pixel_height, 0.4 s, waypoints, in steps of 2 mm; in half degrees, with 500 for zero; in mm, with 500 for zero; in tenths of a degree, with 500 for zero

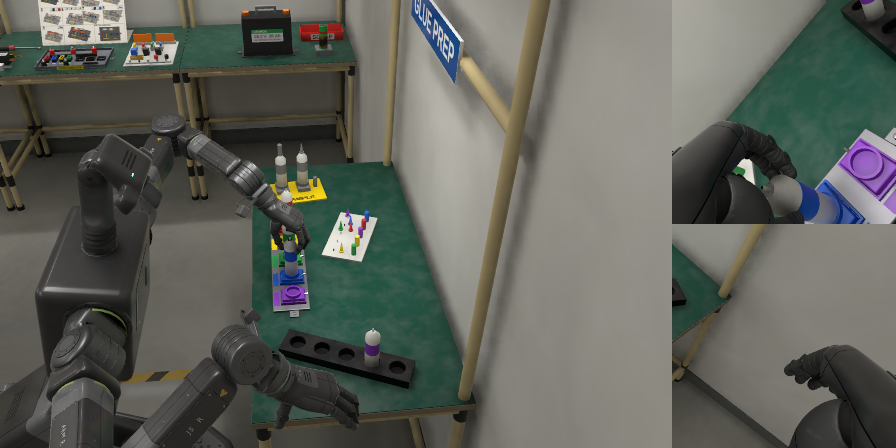R -36 875 637, 0 100 0, 98 0 20, 96, tips 15 -12 123, 21 106 124, 4 106 125, -13 107 122, -28 104 102. L -123 1027 1279, 1 100 1, -98 1 19, 28, tips 13 -26 124, 24 -68 125, 6 -69 125, -10 -41 57, -22 -41 51. Base. Camera 1898, 0 60 80, 100 0 0

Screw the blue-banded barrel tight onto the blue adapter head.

R314416511499501500500 L289247435499580500483t505461483i498517494m499520492r499498500l500500500 B500501500
